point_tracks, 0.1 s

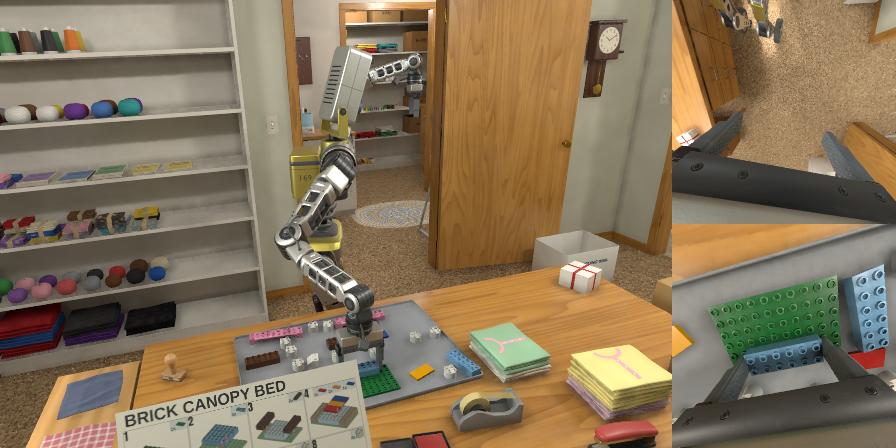R 65 381 1154, 4 94 35, -96 14 -26, 95. L 336 -481 1891, 5 94 35, -1 -35 94, 110. Base. Camera 795, -4 -94 -35
0: (358.5, 328.6, 1.112)
1: (379.7, 362.6, 1.169)
2: (338.8, 372.4, 1.139)
10: (413.3, 82.6, 1.848)
11: (410.3, 110.1, 1.951)
12: (415.5, 113.5, 1.830)
base: (0.000, 0.000, 0.000)

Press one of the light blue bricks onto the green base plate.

0: (358.3, 328.7, 1.112)
1: (382.3, 361.8, 1.171)
2: (336.1, 373.1, 1.137)
10: (413.3, 82.6, 1.849)
11: (410.2, 110.1, 1.952)
12: (415.5, 113.5, 1.830)
